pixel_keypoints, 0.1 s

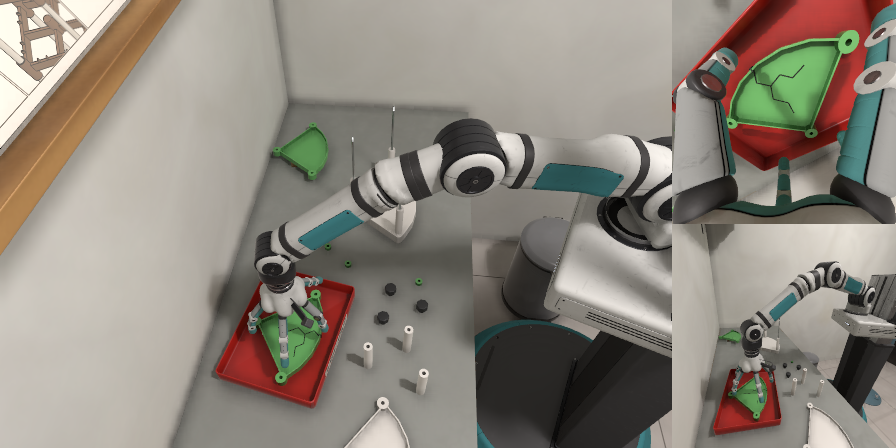R -109 217 1161, 5 64 77, -95 -21 23, 155, tips 0 -86 147, 111 -36 130, 51 69 147, -50 69 147, -111 -36 131. Base. Camera 1110, -5 -64 -77

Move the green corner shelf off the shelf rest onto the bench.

R446596498487651499419624498t500500500i501500499m499499500r500500500l497499497 B500500500
